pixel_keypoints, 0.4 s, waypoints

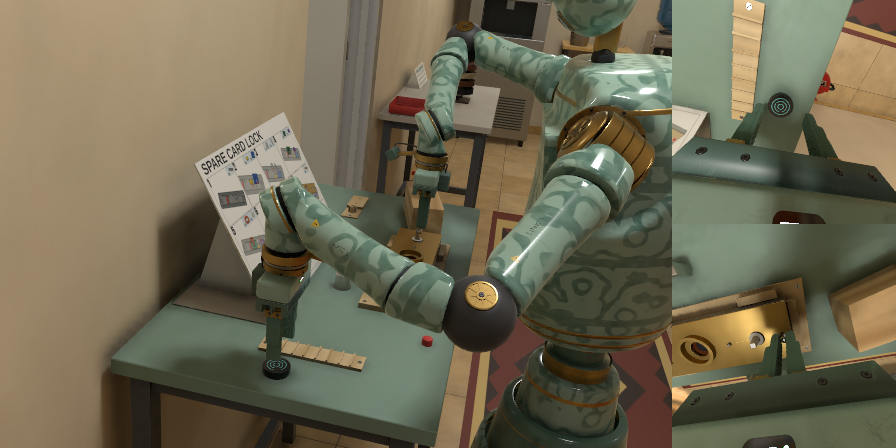R 184 -7 1500, -8 93 37, 24 -34 91, 8. L -81 172 1036, -8 92 38, -25 35 -90, 55. Base. Camera 613, 8 -92 -37

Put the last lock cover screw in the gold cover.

R591418500583500502584495498 L449563500 B500500500
